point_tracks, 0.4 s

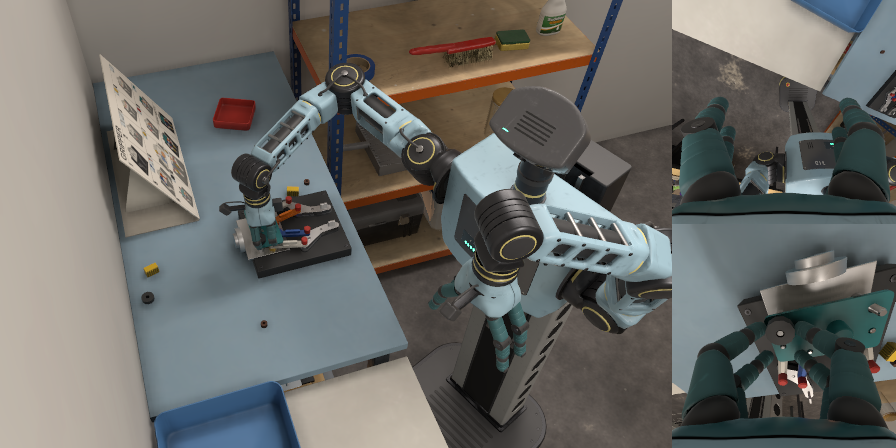R -169 29 1666, 6 64 76, -10 -76 64, 28, tips 18 -26 131, 19 19 131, -19 20 131, -19 -20 131. L 202 146 991, -2 65 76, -65 -59 49, 112, tips 19 66 131, 19 -66 131, -19 -66 131, -19 66 131. Base. Camera 1375, 2 -65 -76
0: (257.7, 202.2, 1.574)
1: (265.5, 242.8, 1.650)
2: (264.8, 227.5, 1.681)
3: (0.018, -0.026, 0.131)
4: (0.019, 0.019, 0.131)
5: (-0.019, 0.020, 0.131)
6: (-0.019, -0.020, 0.131)
10: (491.3, 274.7, 0.899)
11: (442.4, 294.9, 1.023)
12: (510.7, 355.0, 0.959)
13: (0.019, 0.066, 0.131)
14: (0.019, -0.066, 0.131)
15: (-0.019, -0.066, 0.131)
16: (-0.019, 0.066, 0.131)
base: (0.000, 0.000, 0.000)

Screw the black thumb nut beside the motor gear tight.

0: (259.1, 201.2, 1.574)
1: (269.4, 240.1, 1.654)
2: (262.8, 226.0, 1.682)
4: (0.019, 0.018, 0.131)
5: (-0.019, 0.012, 0.131)
6: (-0.019, -0.012, 0.131)
10: (494.7, 274.6, 0.899)
11: (445.0, 294.8, 1.022)
12: (513.6, 355.1, 0.958)
base: (0.000, 0.001, 0.001)
